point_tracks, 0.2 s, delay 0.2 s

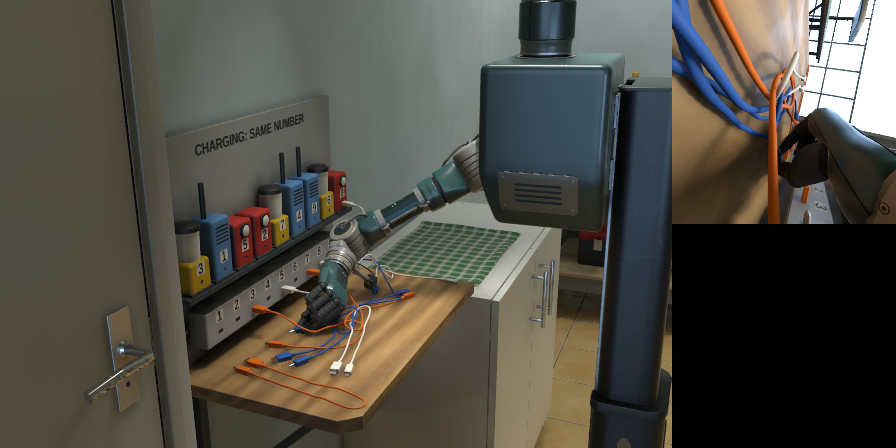R -63 203 1443, -73 67 -12, 38 26 -89, 0, tips 15 37 124, 16 58 125, 7 44 71, -10 40 64, -21 39 57. Base. Camera 625, -3 -96 -29
0: (347.1, 283.6, 1.457)
1: (301.7, 322.8, 1.452)
2: (305.1, 326.6, 1.435)
3: (0.015, 0.037, 0.124)
4: (0.016, 0.058, 0.125)
5: (0.007, 0.044, 0.071)
6: (-0.010, 0.040, 0.064)
7: (-0.021, 0.039, 0.057)
base: (0.000, 0.000, 0.000)

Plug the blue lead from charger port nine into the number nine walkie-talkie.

0: (347.2, 283.8, 1.458)
1: (301.8, 323.0, 1.453)
2: (305.2, 326.8, 1.435)
3: (0.018, 0.059, 0.114)
4: (0.021, 0.034, 0.114)
5: (0.007, 0.044, 0.067)
6: (-0.010, 0.040, 0.059)
7: (-0.021, 0.040, 0.055)
